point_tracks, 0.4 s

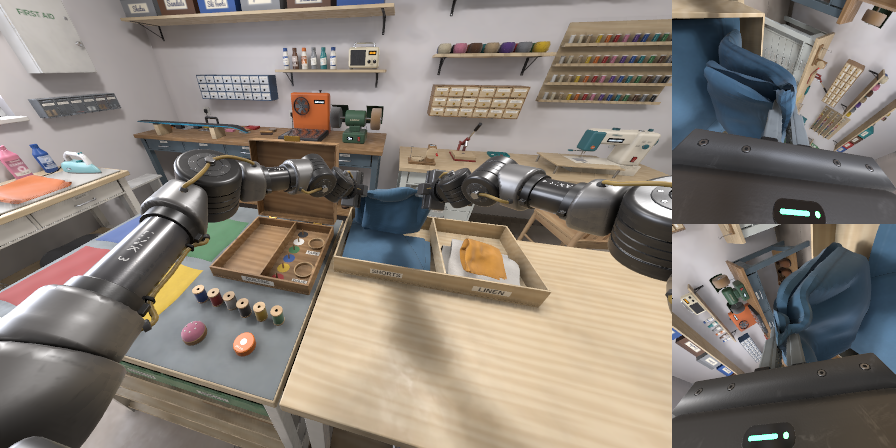R 277 -106 740, -9 -10 99, -12 99 9, 8. L 98 -112 789, 48 -3 88, 11 -99 -10, 7. Base. Camera 1426, 0 -82 -57
0: (438.8, 189.2, 0.621)
1: (419.5, 186.7, 0.739)
2: (418.2, 195.2, 0.741)
10: (348.2, 187.4, 0.684)
11: (363.3, 187.2, 0.788)
12: (362.3, 195.0, 0.790)
base: (0.000, 0.000, 0.000)

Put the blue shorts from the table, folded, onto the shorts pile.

0: (437.9, 197.8, 0.619)
1: (418.5, 194.2, 0.736)
2: (417.3, 202.0, 0.739)
10: (347.0, 193.4, 0.682)
11: (362.2, 192.8, 0.786)
12: (361.3, 199.7, 0.789)
